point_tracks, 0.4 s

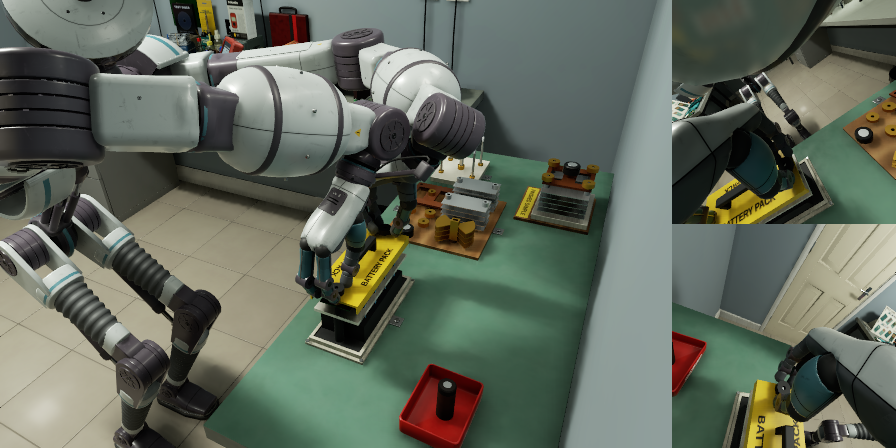R 1 97 839, 5 84 54, -72 41 -56, 19, tips 21 38 153, 34 77 155, 8 77 155. L 93 1 976, 5 84 54, 86 24 -45, 20, tips 21 -38 153, 34 -78 155, 9 -77 154. Base. Camera 674, -5 -84 -54
0: (331.7, 220.4, 0.774)
1: (344.5, 277.5, 0.850)
2: (327.1, 288.9, 0.829)
3: (0.021, 0.038, 0.153)
4: (0.034, 0.077, 0.155)
5: (0.008, 0.077, 0.155)
10: (384.5, 165.8, 0.911)
11: (394.2, 226.2, 0.967)
12: (375.0, 221.1, 0.985)
13: (0.021, -0.038, 0.153)
14: (0.034, -0.078, 0.155)
15: (0.009, -0.077, 0.154)
base: (0.000, 0.000, 0.000)

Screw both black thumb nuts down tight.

0: (331.3, 217.7, 0.773)
1: (342.3, 271.3, 0.857)
2: (328.4, 290.6, 0.819)
3: (0.021, 0.032, 0.153)
4: (0.034, 0.084, 0.155)
5: (0.008, 0.084, 0.155)
10: (384.7, 163.8, 0.910)
11: (398.4, 222.3, 0.970)
12: (371.4, 221.0, 0.979)
13: (0.021, -0.033, 0.153)
14: (0.034, -0.083, 0.155)
15: (0.009, -0.083, 0.154)
